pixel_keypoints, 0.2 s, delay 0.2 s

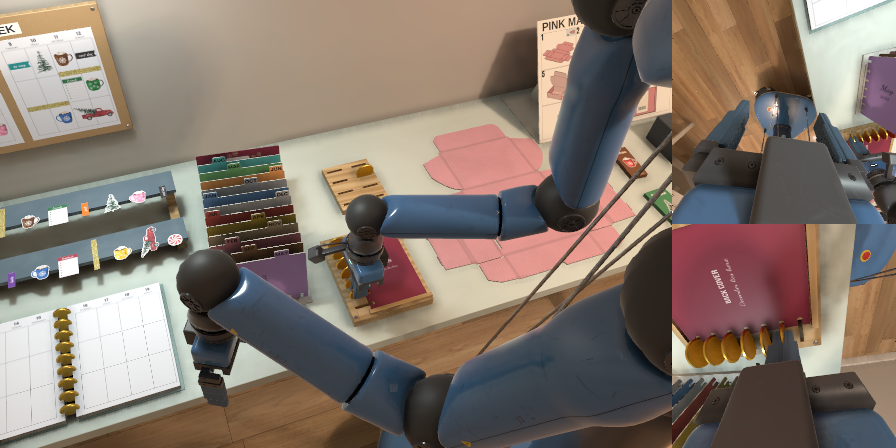R 46 130 1190, -3 64 77, 34 73 -59, 4. L -160 211 891, -3 64 77, 17 -75 64, 94. Base. Camera 1035, 3 -64 -77

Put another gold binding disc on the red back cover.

R526541501519585504525608496 L382647500401659500380763500 B500500500
